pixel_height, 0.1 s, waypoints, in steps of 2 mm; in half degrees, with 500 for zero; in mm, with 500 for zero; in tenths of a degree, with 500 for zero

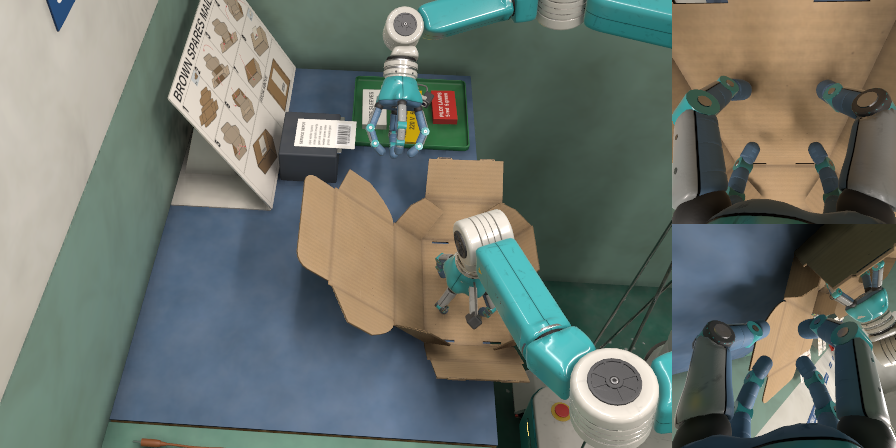R 106 910 927, -6 61 -79, 7 -79 -61, 38, tips 0 -26 123, 26 0 123, 0 25 123, -25 0 123. L 214 1018 699, 2 97 23, -75 17 -64, 76, tips 0 45 123, 45 0 123, 0 -44 123, -44 0 123. Base. Camera 1821, 0 77 64, 100 0 0

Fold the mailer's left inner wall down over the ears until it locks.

R383166439499502499501t500499500i500500500m500500500r500500500 L462293397501500500503t500502500i504500502m500500500r500500500 B500500500
